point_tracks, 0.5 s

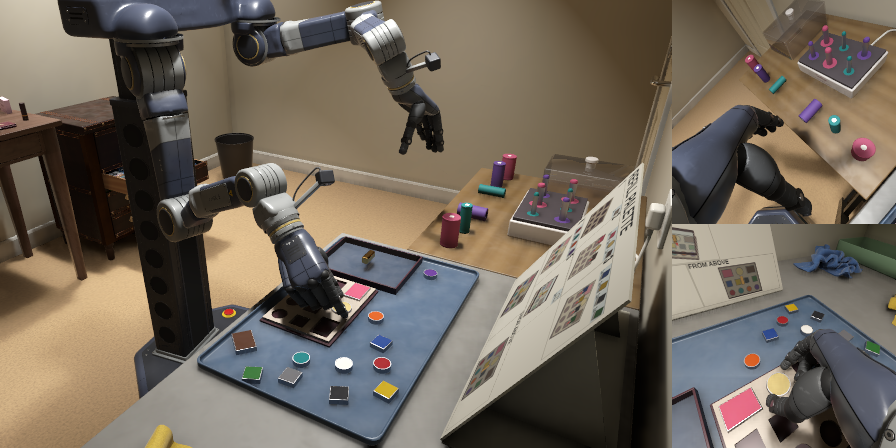R 6 129 865, 50 75 44, 15 43 -89, 23, tips 16 20 125, 15 73 126, 7 43 72, -10 40 63, -22 39 57. L 184 -164 1117, -2 97 23, -75 14 -65, 96, tips 15 12 123, 21 -106 124, 4 -106 125, -13 -107 122, -28 -104 102. Base. Camera 529, 1 -90 -44
0: (300.6, 248.5, 0.811)
1: (336.6, 293.5, 0.884)
2: (340.6, 308.0, 0.845)
3: (0.016, 0.020, 0.125)
4: (0.015, 0.073, 0.126)
5: (0.007, 0.043, 0.072)
6: (-0.010, 0.040, 0.063)
7: (-0.022, 0.039, 0.057)
10: (423.8, 89.3, 1.090)
11: (402.7, 147.9, 1.080)
12: (437.3, 145.7, 1.155)
13: (0.015, 0.012, 0.123)
14: (0.021, -0.106, 0.124)
15: (0.004, -0.106, 0.125)
16: (-0.013, -0.107, 0.122)
17: (-0.028, -0.104, 0.102)
base: (0.000, 0.000, 0.000)

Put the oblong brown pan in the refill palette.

0: (292.2, 244.4, 0.800)
1: (328.9, 290.5, 0.873)
2: (332.9, 304.9, 0.834)
3: (0.015, 0.019, 0.125)
4: (0.015, 0.075, 0.126)
5: (0.007, 0.043, 0.074)
6: (-0.010, 0.040, 0.066)
7: (-0.022, 0.039, 0.059)
10: (423.7, 89.3, 1.090)
11: (402.7, 147.9, 1.080)
12: (437.2, 145.6, 1.155)
